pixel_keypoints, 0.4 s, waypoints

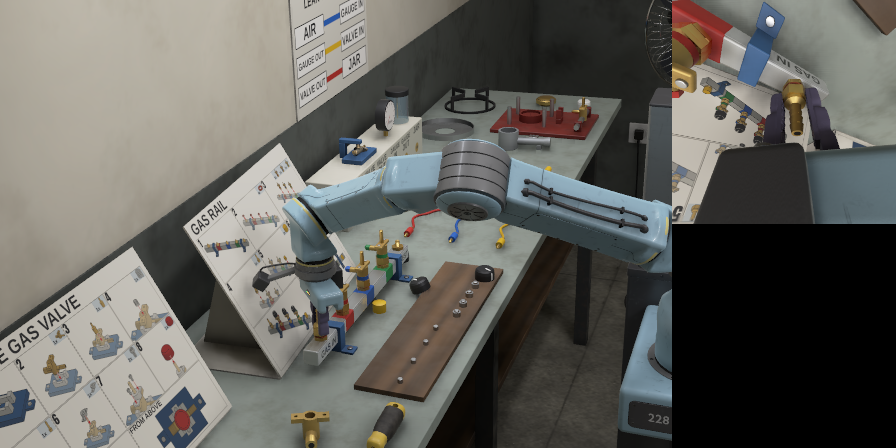R -30 164 1782, 4 92 40, 34 36 -87, 22. Base. Camera 925, -5 -92 -39

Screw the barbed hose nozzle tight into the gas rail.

R474548500466637499488650501 B500500500
